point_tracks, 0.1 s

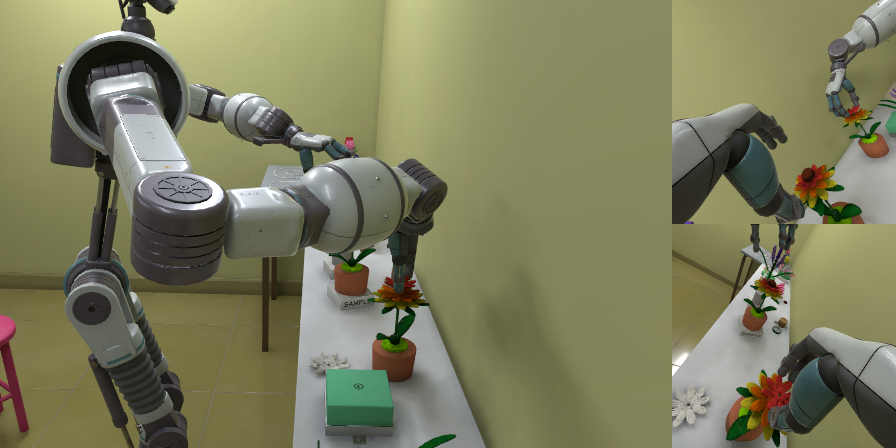R 136 109 1177, -4 94 33, 21 -31 93, 50, tips 22 21 153, 33 92 155, 9 92 155. L -6 -112 1511, 42 91 0, -73 34 59, 92, tips 21 -2 153, 34 -114 154, 9 -114 154. Camera 692, 4 -95 -31
0: (404.9, 220.7, 1.138)
1: (398.5, 282.1, 1.145)
2: (402.0, 268.7, 1.210)
3: (0.022, 0.021, 0.153)
4: (0.033, 0.092, 0.155)
5: (0.009, 0.092, 0.155)
10: (313.7, 140.2, 1.512)
11: (317.8, 188.9, 1.544)
12: (348.3, 172.7, 1.478)
13: (0.021, -0.002, 0.153)
14: (0.034, -0.114, 0.154)
15: (0.009, -0.114, 0.154)

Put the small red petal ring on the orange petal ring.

0: (404.5, 222.5, 1.140)
1: (398.6, 283.5, 1.148)
2: (401.9, 270.9, 1.209)
3: (0.023, 0.024, 0.153)
4: (0.033, 0.090, 0.155)
5: (0.009, 0.091, 0.155)
10: (313.7, 140.3, 1.512)
11: (317.7, 188.9, 1.545)
12: (348.4, 172.7, 1.478)
15: (0.009, -0.115, 0.154)
